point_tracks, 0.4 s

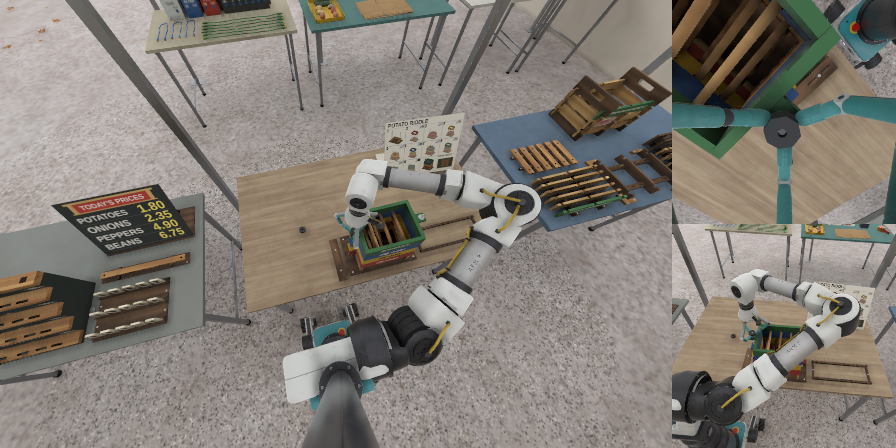R 70 43 866, 0 44 90, -87 44 -21, 26, tips 0 -20 166, 17 9 166, -16 10 167. Base. Camera 1052, 0 -44 -90
0: (355.4, 220.1, 0.758)
1: (358.1, 231.3, 0.871)
2: (347.9, 236.7, 0.862)
3: (0.000, -0.020, 0.166)
4: (0.017, 0.009, 0.166)
5: (-0.016, 0.010, 0.167)
base: (0.000, 0.000, 0.000)

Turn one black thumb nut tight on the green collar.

0: (355.3, 219.8, 0.757)
1: (357.0, 233.8, 0.865)
2: (348.8, 233.6, 0.865)
3: (0.000, -0.009, 0.160)
4: (0.004, 0.003, 0.159)
5: (-0.005, -0.001, 0.159)
